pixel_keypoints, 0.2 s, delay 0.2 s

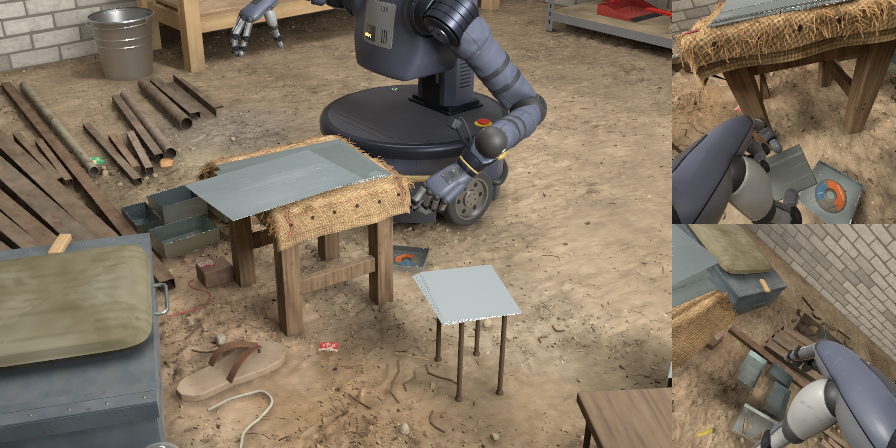R -192 -445 2147, 3 89 45, -83 28 -49, 96, tips 15 -12 123, 21 106 124, 4 106 125, -13 107 122, -28 104 102. L 214 -40 2020, -26 64 72, 78 -30 55, 31, tips 15 -15 111, 17 -76 111, 6 -45 63, -10 -43 56, -22 -42 51. Camera 1061, -3 -89 -45

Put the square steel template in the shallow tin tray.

R420165500 L593462539584507536573512541t501478494i502519492m500500500r500500500l500500500
